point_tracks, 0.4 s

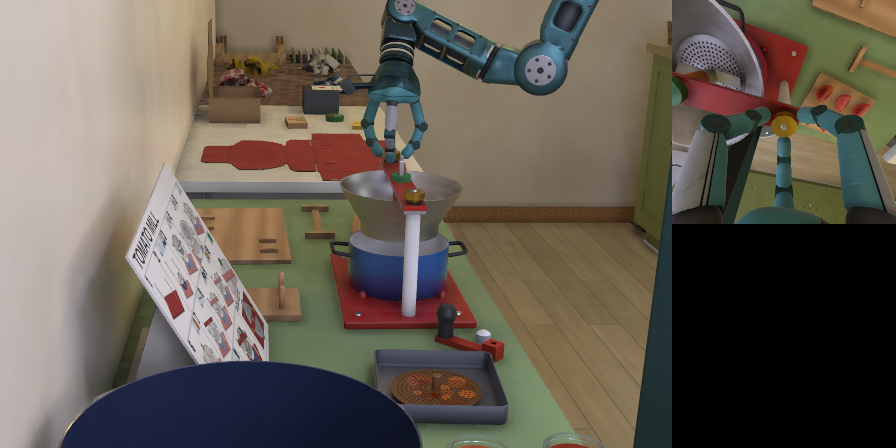R 100 -131 1713, -3 96 29, 14 -28 95, 39, tips 0 -27 152, 23 14 152, -24 14 152. Base. Camera 1356, 2 -96 -30
0: (393.9, 83.5, 1.678)
1: (389.2, 153.7, 1.685)
2: (392.0, 146.9, 1.741)
3: (0.000, -0.027, 0.152)
4: (0.023, 0.014, 0.152)
5: (-0.024, 0.014, 0.152)
base: (0.000, 0.000, 0.000)

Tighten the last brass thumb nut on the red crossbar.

0: (393.5, 83.6, 1.678)
1: (389.2, 153.0, 1.692)
2: (391.4, 147.8, 1.734)
3: (0.000, -0.020, 0.152)
4: (0.018, 0.011, 0.152)
5: (-0.017, 0.010, 0.152)
